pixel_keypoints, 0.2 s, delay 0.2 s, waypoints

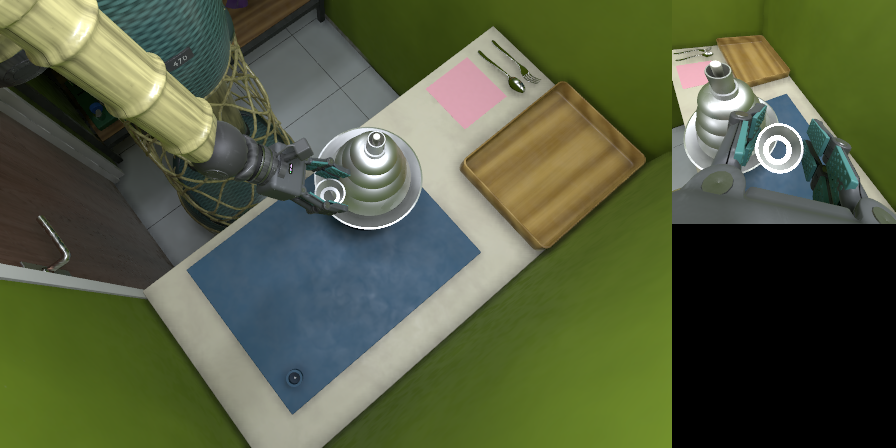R -4 -61 774, 75 21 63, -7 97 -24, 56. Camera 1116, 0 -23 -97

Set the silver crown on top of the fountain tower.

R457381461512392463509440467
